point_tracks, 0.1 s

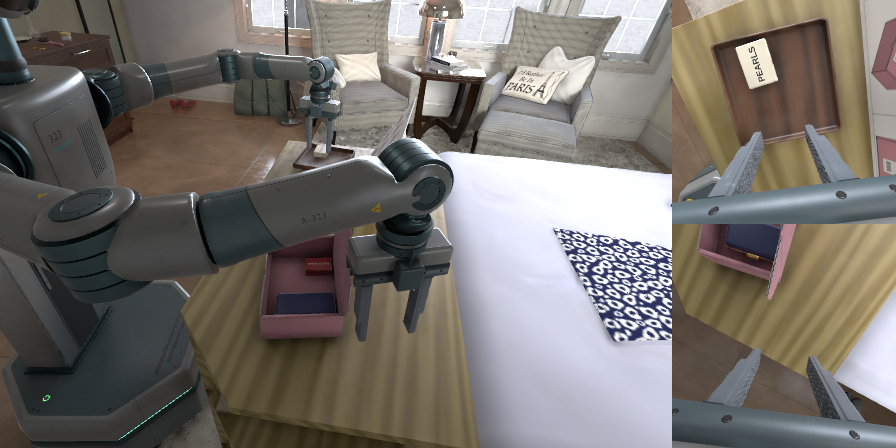R 76 157 573, -4 81 58, 97 -10 20, 68. L -61 -271 1319, -5 81 58, 95 23 -23, 61. Base. Camera 641, 4 -81 -59
0: (395.2, 267.2, 0.502)
1: (357.2, 329.9, 0.564)
2: (411.5, 320.9, 0.582)
10: (318.6, 112.8, 1.249)
11: (328.6, 148.3, 1.310)
12: (307.1, 144.2, 1.329)
base: (0.000, 0.000, 0.000)

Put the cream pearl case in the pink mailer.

0: (395.3, 267.3, 0.502)
1: (357.3, 329.9, 0.564)
2: (411.5, 321.0, 0.581)
10: (320.6, 109.5, 1.305)
11: (330.6, 143.2, 1.369)
12: (309.2, 140.3, 1.381)
